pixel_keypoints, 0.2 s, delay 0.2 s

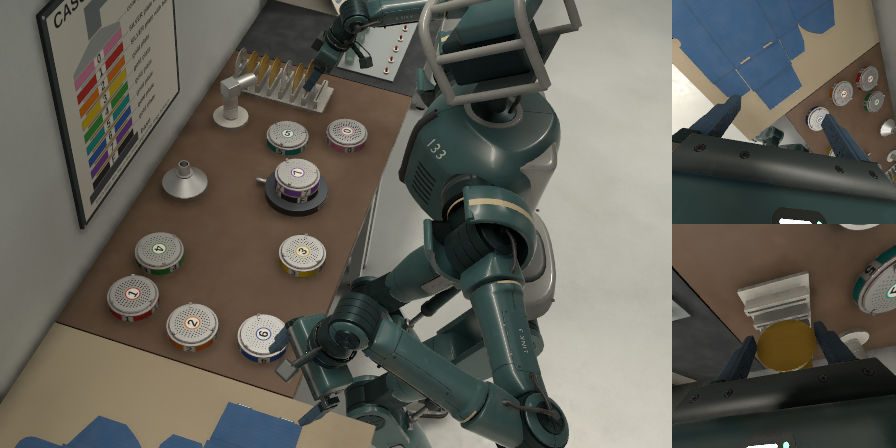R -52 -360 2064, -45 51 73, -30 69 -66, 78. L -66 240 1292, -44 53 73, -40 -84 37, 110. Base. Camera 2141, 9 -66 -74

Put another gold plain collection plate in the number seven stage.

R491218473484258474469290477 L490685500
